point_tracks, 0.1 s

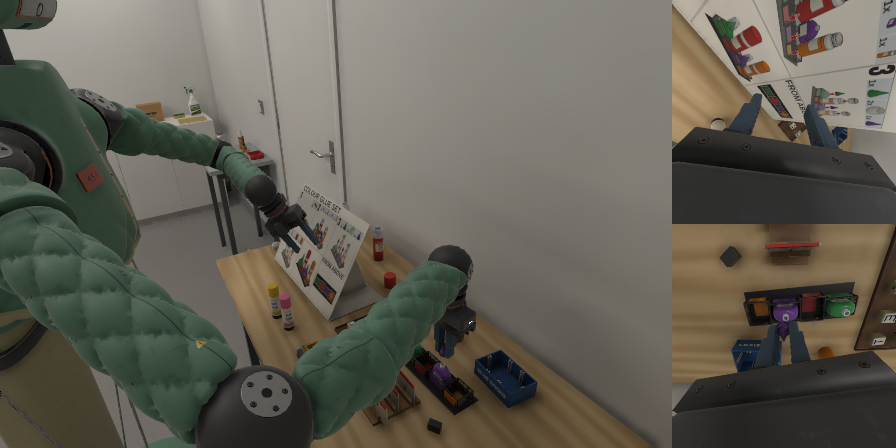R 236 271 888, 7 90 44, -61 -31 73, 16. L -90 60 1204, 56 73 39, 81 -37 -46, 60. Base. Camera 756, -7 -90 -44
0: (446.2, 302.8, 0.836)
1: (450.2, 352.0, 0.875)
2: (437.1, 343.2, 0.901)
10: (279.3, 213.3, 1.157)
11: (314.9, 238.7, 1.185)
12: (294.0, 248.2, 1.222)
base: (0.000, 0.000, 0.000)

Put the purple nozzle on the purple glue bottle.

0: (446.1, 303.4, 0.837)
1: (449.7, 352.2, 0.877)
2: (437.2, 343.9, 0.902)
10: (279.3, 213.4, 1.157)
11: (314.9, 238.7, 1.185)
12: (294.0, 248.2, 1.222)
